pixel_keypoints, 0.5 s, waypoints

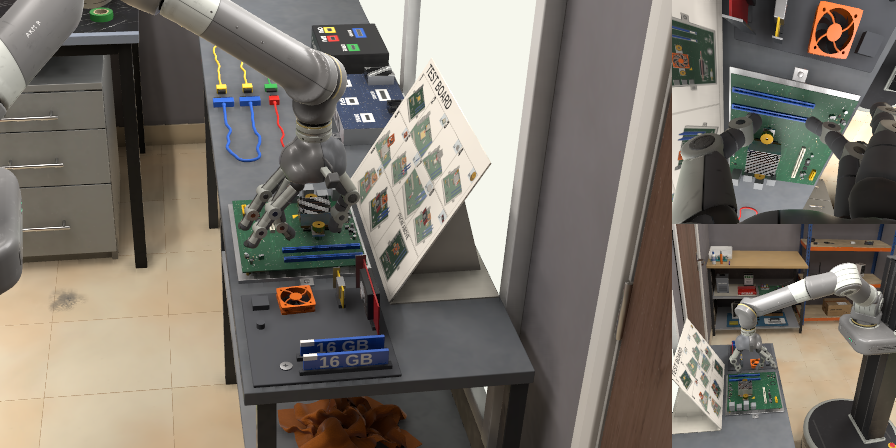R -42 1 1953, -3 85 52, -95 14 -28, 60, tips 0 -43 176, 30 114 165, 0 40 178, -30 112 166. Camera 1106, 3 -85 -52

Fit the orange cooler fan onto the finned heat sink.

R469428475483503487454537465t500497500i500509493m500502500r500511491
